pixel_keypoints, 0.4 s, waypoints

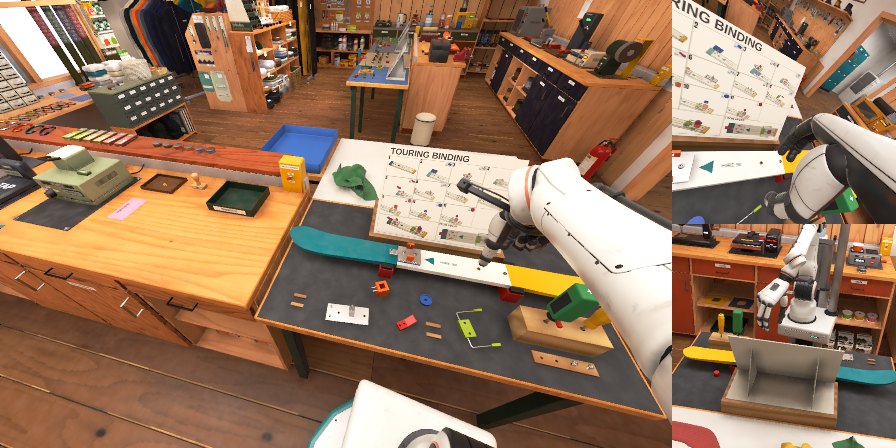R 393 65 606, 1 71 70, 75 -47 47, 66, tips 21 23 177, 34 111 178, 9 110 178, -14 58 94, -30 55 85. Base. Camera 700, 0 -71 -70

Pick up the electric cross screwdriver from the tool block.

R724490421688561430693531435t501506500i500495499m500496499r500500499l500500499 B500500500
